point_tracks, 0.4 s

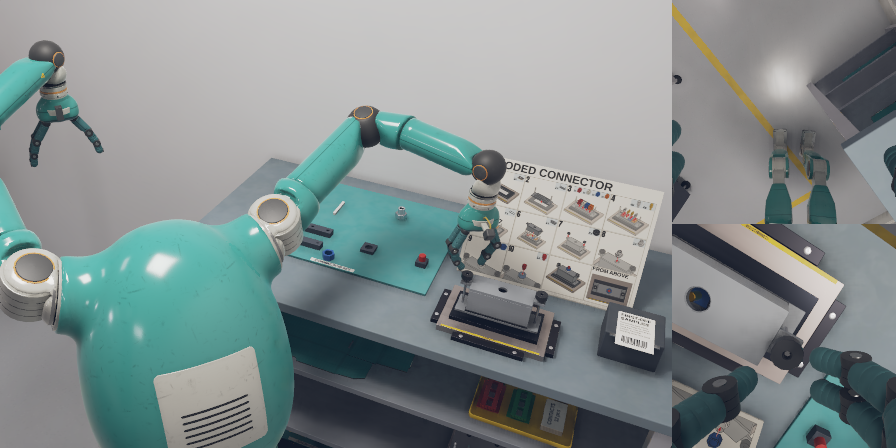R 301 80 1502, -4 84 55, -98 6 -16, 33, tips 0 -26 146, 12 25 147, -12 25 146. L -640 -168 1598, -4 84 55, 89 -22 40, 126, tips 0 75 145, 12 -74 147, -12 -74 147. Base. Camera 1031, 4 -84 -55
0: (478.4, 213.5, 1.437)
1: (481.1, 258.1, 1.507)
2: (458.3, 259.6, 1.498)
3: (0.000, -0.026, 0.146)
4: (0.012, 0.025, 0.147)
5: (-0.012, 0.025, 0.146)
10: (55.8, 104.9, 1.532)
11: (97.1, 146.5, 1.628)
12: (32.5, 157.7, 1.569)
13: (0.000, 0.075, 0.145)
14: (0.012, -0.074, 0.147)
15: (-0.012, -0.074, 0.147)
base: (0.000, 0.000, 0.000)

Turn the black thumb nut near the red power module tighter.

0: (476.9, 222.2, 1.446)
1: (479.8, 266.1, 1.516)
2: (456.9, 267.6, 1.508)
5: (-0.012, 0.024, 0.146)
10: (55.7, 104.9, 1.533)
11: (97.1, 146.5, 1.628)
12: (32.5, 157.7, 1.569)
